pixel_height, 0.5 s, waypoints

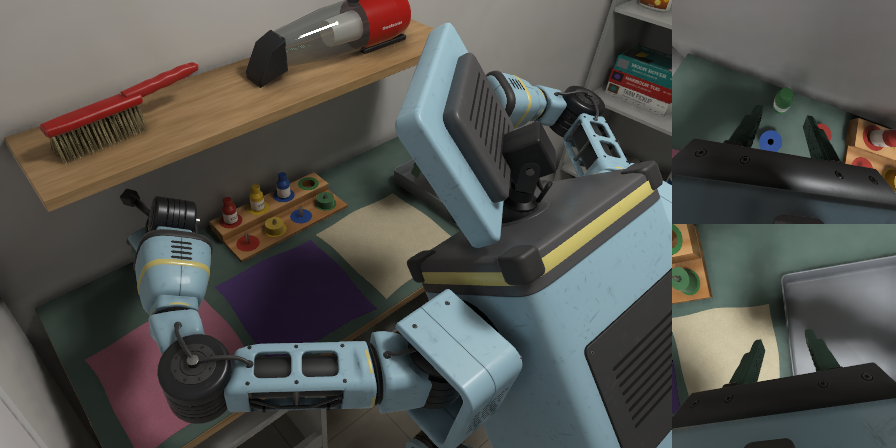R 209 767 1061, -22 95 23, 72 0 69, 57. L -386 776 798, -47 76 45, 69 0 72, 58. Base. Camera 881, 0 67 74, 100 1 0

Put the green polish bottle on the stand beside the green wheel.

R424165114 L144254045500500498497 B500500500
